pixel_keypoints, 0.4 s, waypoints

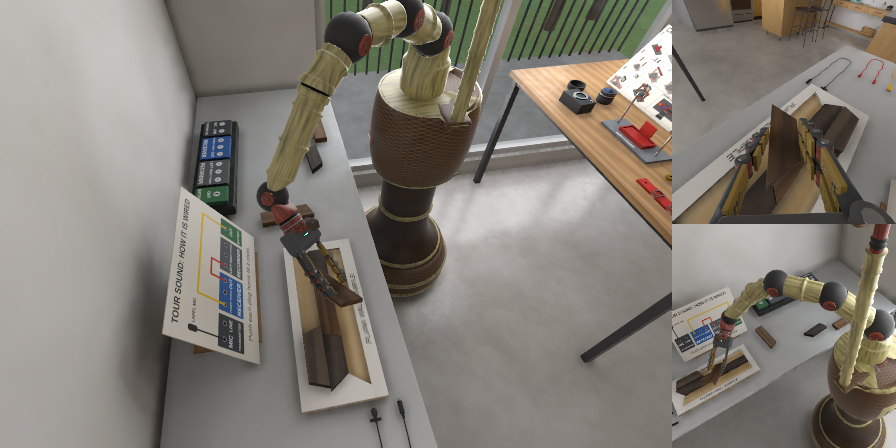R -7 156 969, 56 82 12, -60 50 -62, 47. Base. Camera 960, 0 -64 -77

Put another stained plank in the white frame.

R499570456521634432500646450
